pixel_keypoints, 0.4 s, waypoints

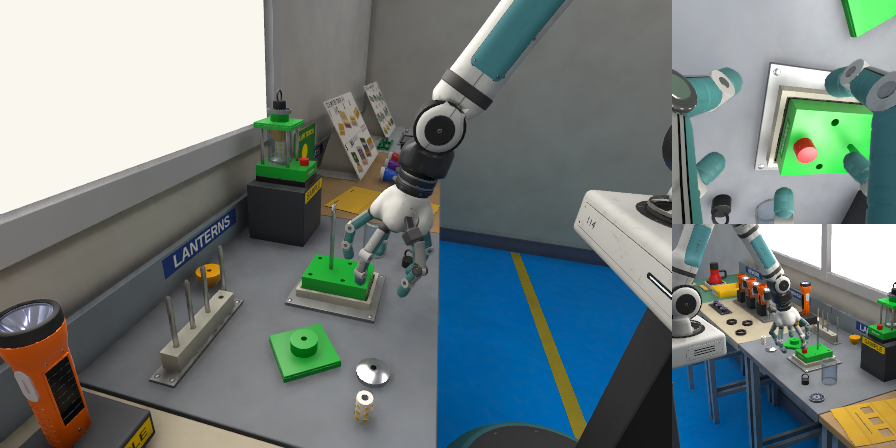R 79 74 638, -27 85 45, -50 -52 69, 103, tips 0 -60 147, 56 -18 147, 35 48 147, -35 48 147, -56 -18 147. Camera 428, 5 -90 -43

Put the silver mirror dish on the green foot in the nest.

R579500433588625465518564407t500496500i506498500m503505500r497505500l495498500
